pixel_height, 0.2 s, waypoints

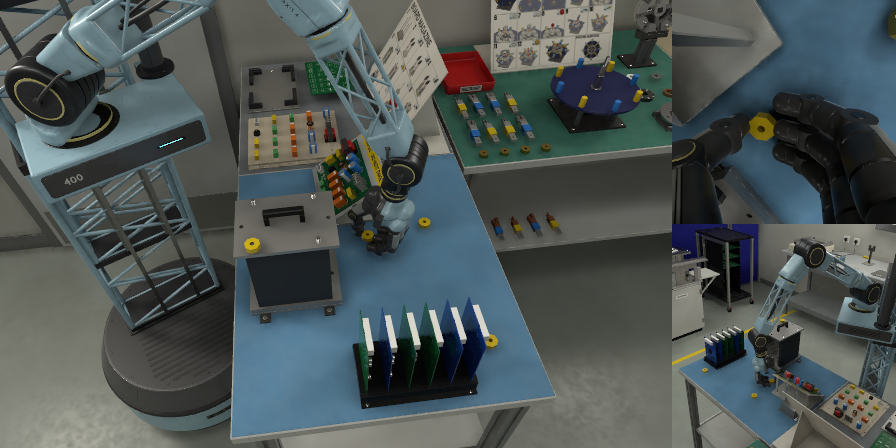R 64 916 764, -18 98 10, 86 20 -47, 23, tips 0 -47 176, 30 -2 168, 0 -1 168, -30 -1 169. Base. Camera 928, -3 75 66, 100 4 0

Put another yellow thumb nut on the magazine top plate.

R376238011500500500485t500508499i500500500m500497498r500501500 B500500500
